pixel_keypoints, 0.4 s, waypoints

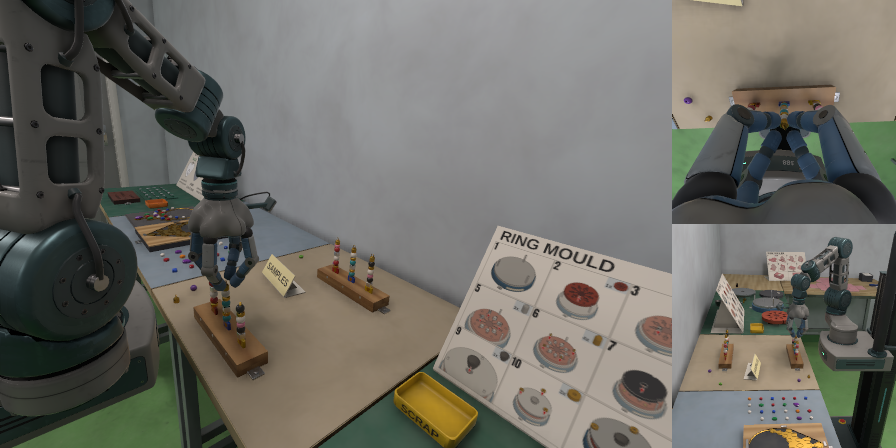R -213 102 621, -6 95 31, -12 30 -95, 19, tips 0 -19 156, 19 0 157, 0 19 157, -18 0 157. Base. Camera 442, 7 -95 -31

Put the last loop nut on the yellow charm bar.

R374465521381545532373563507t500491501i509500500m500510500r490500501 B500500500
